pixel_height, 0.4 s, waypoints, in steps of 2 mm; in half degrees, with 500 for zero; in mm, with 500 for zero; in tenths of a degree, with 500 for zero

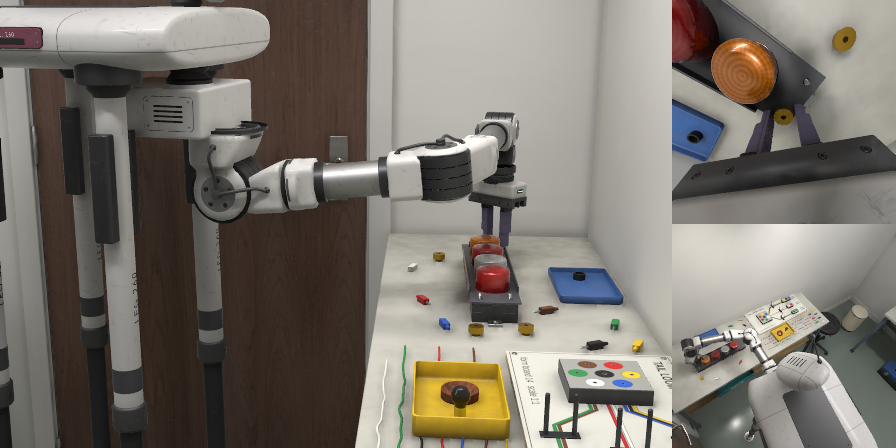R 322 476 1810, 0 100 -1, -66 1 75, 30. Base. Camera 1389, 0 24 97, 100 0 0

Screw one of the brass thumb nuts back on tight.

R494238456500572499488
